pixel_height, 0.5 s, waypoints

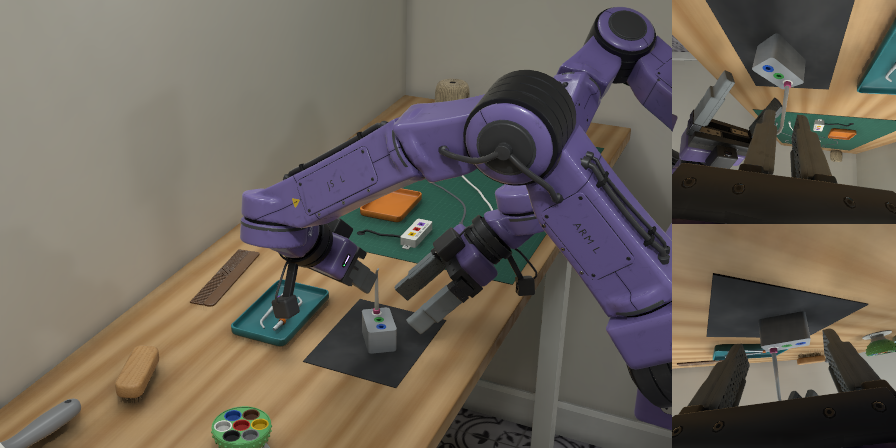R 92 720 1157, -74 67 -10, 13 0 -99, 78. L 15 664 1139, 48 71 52, -74 0 67, 20. Camera 776, -1 46 89, 100 2 0

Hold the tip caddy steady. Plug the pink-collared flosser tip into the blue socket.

R390323027500500500500 L375290074
